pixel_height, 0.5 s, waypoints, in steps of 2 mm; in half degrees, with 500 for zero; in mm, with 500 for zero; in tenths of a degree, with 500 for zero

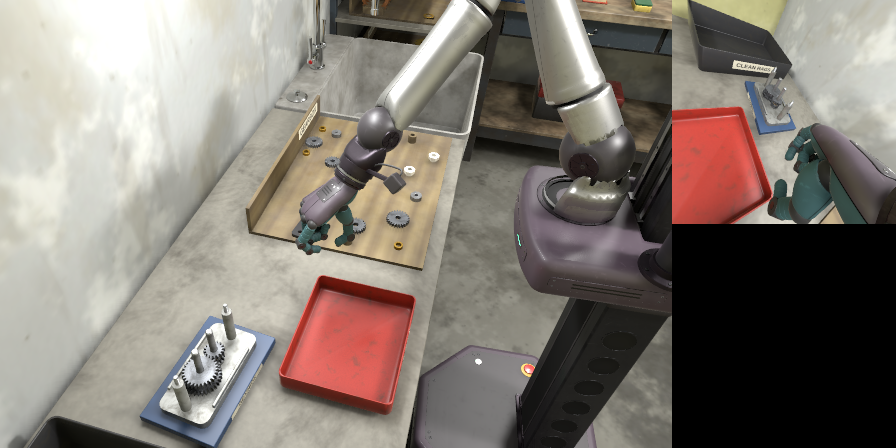R -7 686 669, 5 100 -9, -90 0 -43, 16, tips 17 24 106, 17 67 106, 6 44 73, -10 40 65, -21 39 58. Base. Camera 1697, 1 68 73, 100 -1 0

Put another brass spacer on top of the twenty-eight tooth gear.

R395230465493483496502t500499501i500503501m500500502r500500502l500500502 B500500500
